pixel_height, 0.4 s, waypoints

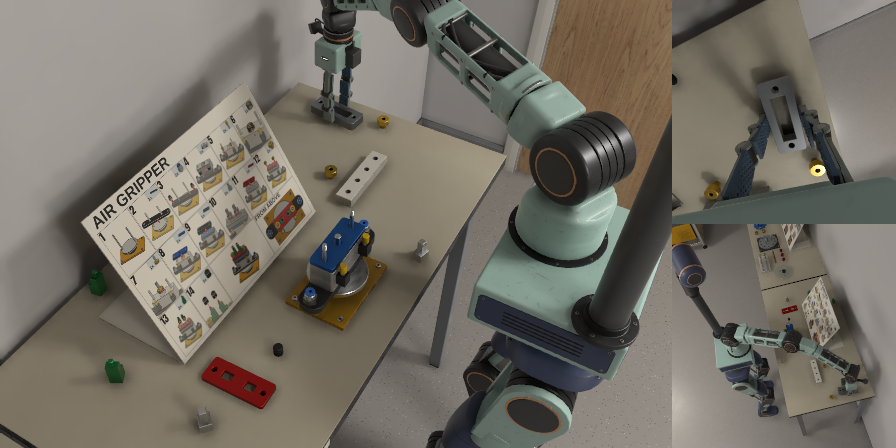R 17 1026 1367, 0 100 0, 59 0 81, 47. Base. Camera 1054, 1 72 69, 100 -1 0

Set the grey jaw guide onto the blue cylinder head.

R337082144500472500491
